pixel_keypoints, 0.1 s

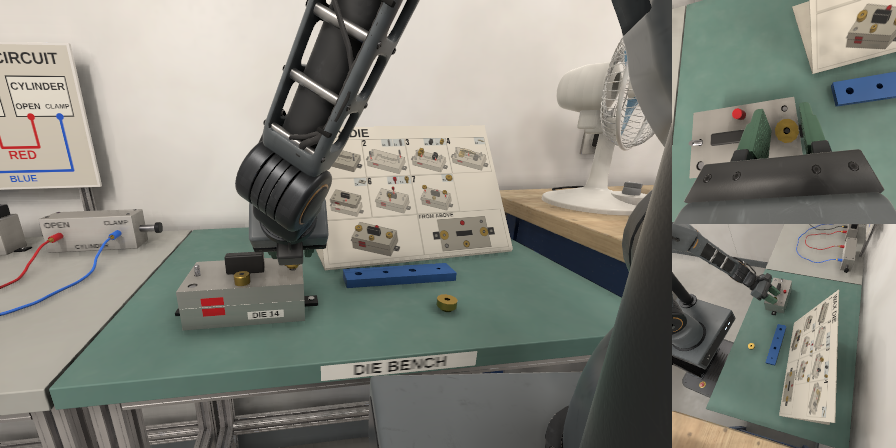R -68 30 496, -9 37 93, 99 -4 12, 38. Base. Camera 276, -1 -95 -30

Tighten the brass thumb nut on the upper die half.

R452464499435522493474519495 B500500500
